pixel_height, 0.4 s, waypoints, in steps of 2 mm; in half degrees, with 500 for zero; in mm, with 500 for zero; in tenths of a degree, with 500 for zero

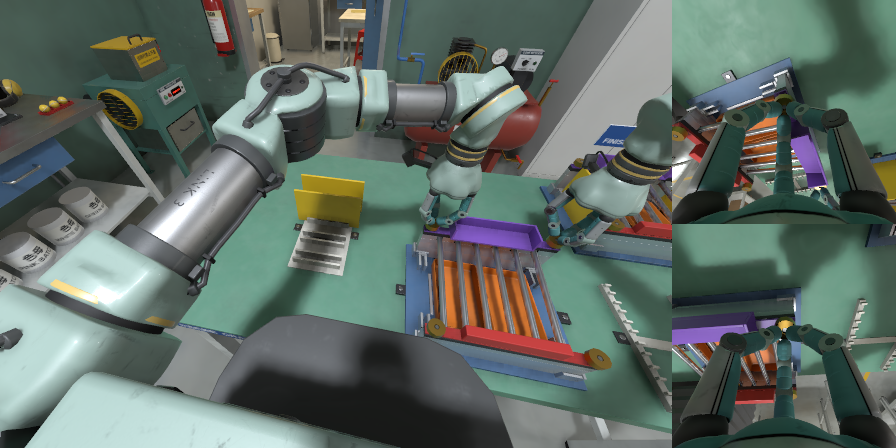R 458 389 314, 0 100 0, 70 0 -72, 7, tips 0 -12 146, 10 6 147, -10 6 146. L 214 390 363, 0 100 0, 4 0 100, 7, tips 0 12 146, 10 -5 146, -9 -6 146. Base. Camera 1335, 0 75 66, 100 0 0

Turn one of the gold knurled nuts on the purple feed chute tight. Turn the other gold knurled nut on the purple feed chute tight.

R562233473500371500501i501500500m501500500 L435216473500371500501t500500500i500500500m499500500 B500500500
